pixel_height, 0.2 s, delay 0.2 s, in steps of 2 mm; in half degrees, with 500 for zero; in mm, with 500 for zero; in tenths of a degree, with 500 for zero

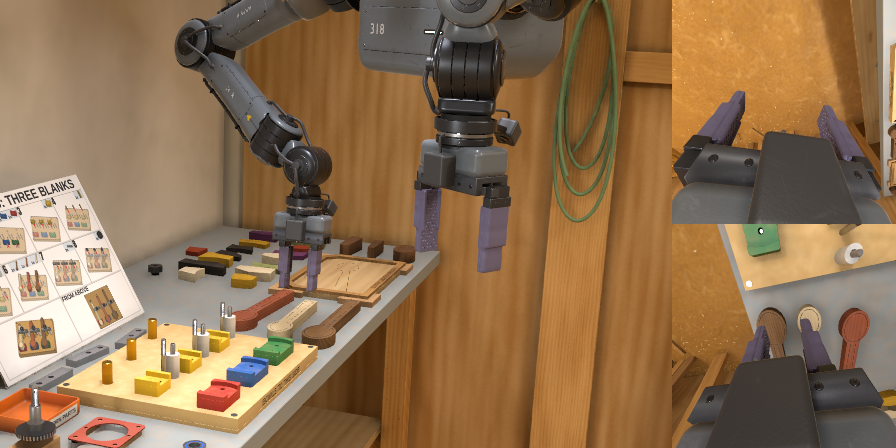R -49 476 1668, -5 99 -12, -95 -1 33, 42. L 148 262 1074, 0 100 0, -59 0 81, 94. Base. Camera 1456, 1 22 98, 100 -4 0

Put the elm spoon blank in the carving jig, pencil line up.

R327288475510500495500 L456249597 B500500500
